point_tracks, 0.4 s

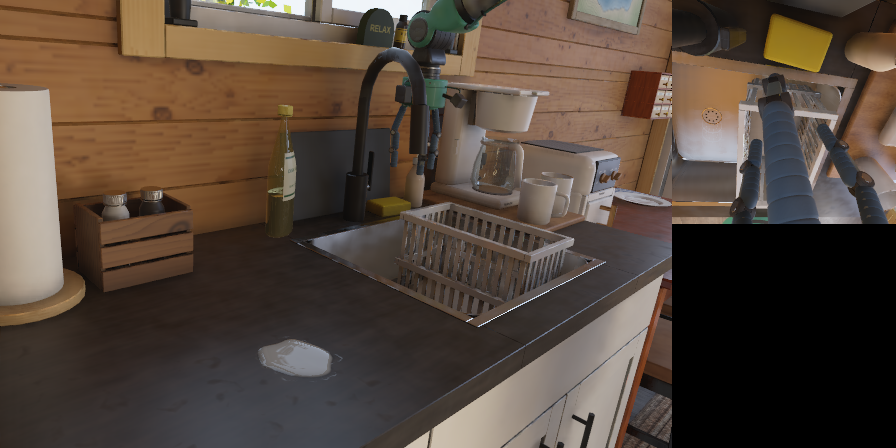R 184 -136 1261, -7 95 30, -9 -30 95, 86. Camera 524, 8 -95 -30
0: (420.1, 112.7, 1.225)
1: (419.3, 169.4, 1.210)
2: (408.7, 160.3, 1.311)

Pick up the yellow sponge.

0: (405.5, 129.1, 1.286)
1: (404.7, 183.3, 1.272)
2: (394.1, 173.3, 1.373)
